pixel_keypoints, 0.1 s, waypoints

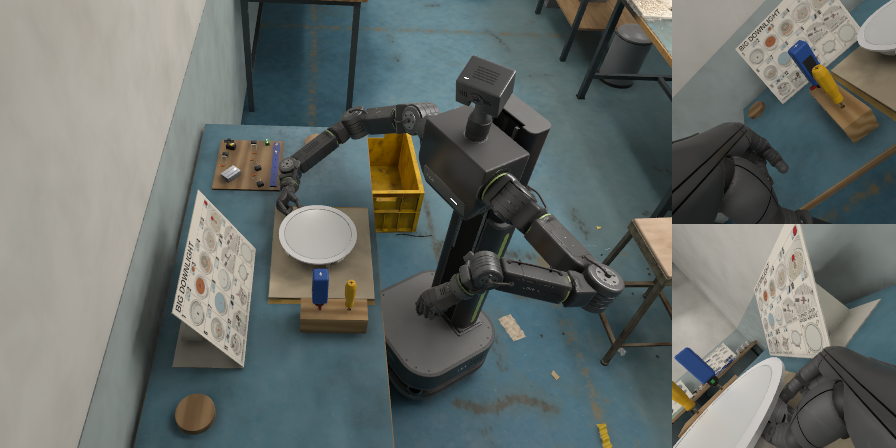R -129 -34 1855, 60 68 -43, -79 43 -43, 10, tips 13 24 104, 13 54 105, 6 38 53, -8 35 47, -18 35 42. L 237 220 1431, -5 68 74, 99 -4 11, 25, tips 13 -13 105, 13 -65 105, 5 -36 63, -8 -34 55, -18 -33 50. Base. Camera 1410, 5 -68 -74

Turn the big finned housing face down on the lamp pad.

R439442494462476493457480496t502521492i504477491m500500500r499501500l500500500 L601586499603628500583631499t500500500m500500500r500501500l500500500 B500500500
